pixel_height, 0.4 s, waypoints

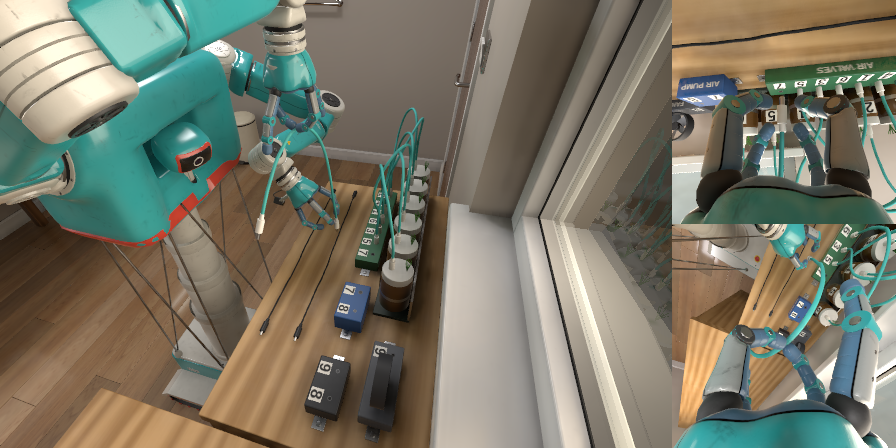R -77 251 541, 0 100 4, 84 2 -54, 1, tips 0 -6 113, 75 0 122, 0 8 113, -75 0 122. L -40 547 651, 62 76 -17, -25 40 88, 36, tips 0 25 123, 25 0 122, 0 -25 123, -25 0 123. Base. Camera 672, -2 66 75, 100 4 0

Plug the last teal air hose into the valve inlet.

R295128421500500500499t500510492i500500500m500485489r500500500 L334220121500500500505t500502501i502500501m500497501r498500501 B500500500
